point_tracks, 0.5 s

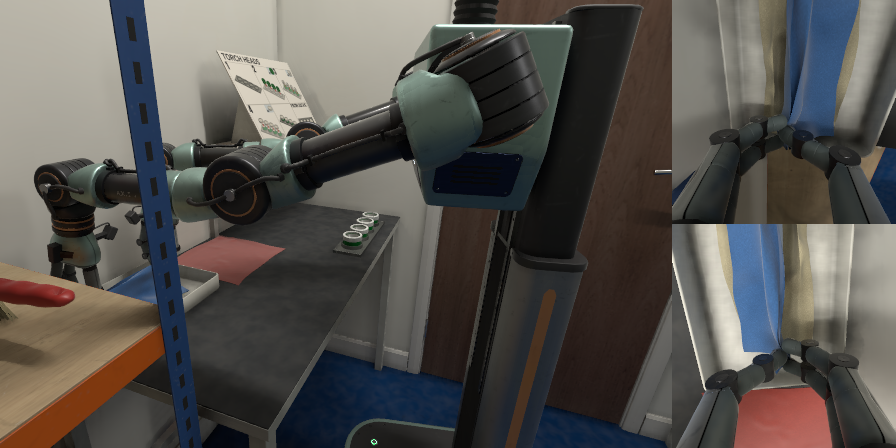R -415 83 849, -15 95 27, -93 -23 28, 0, tips 0 -6 142, 12 6 144, -12 6 144. L -480 143 677, -21 90 38, 92 32 -23, 0, tips 0 3 141, 12 -5 144, -12 -7 143. Base. Camera 1216, 3 -94 -34
0: (159.2, 209.2, 0.817)
1: (161.6, 259.5, 0.847)
2: (154.8, 257.3, 0.852)
3: (0.000, -0.006, 0.142)
4: (0.012, 0.006, 0.144)
5: (-0.012, 0.006, 0.144)
10: (74.2, 242.9, 0.631)
11: (82.2, 301.3, 0.674)
12: (74.1, 297.4, 0.679)
13: (0.000, 0.003, 0.141)
14: (0.012, -0.005, 0.144)
15: (-0.012, -0.007, 0.143)
base: (0.000, 0.000, 0.000)

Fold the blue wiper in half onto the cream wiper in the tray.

0: (159.1, 218.4, 0.832)
1: (155.6, 266.8, 0.861)
2: (149.0, 263.8, 0.866)
3: (0.000, 0.015, 0.129)
4: (0.012, -0.011, 0.135)
5: (-0.012, -0.011, 0.136)
10: (74.5, 255.6, 0.641)
11: (76.1, 309.7, 0.688)
12: (68.1, 304.8, 0.691)
13: (0.000, -0.016, 0.129)
14: (0.012, 0.012, 0.135)
15: (-0.012, 0.007, 0.136)
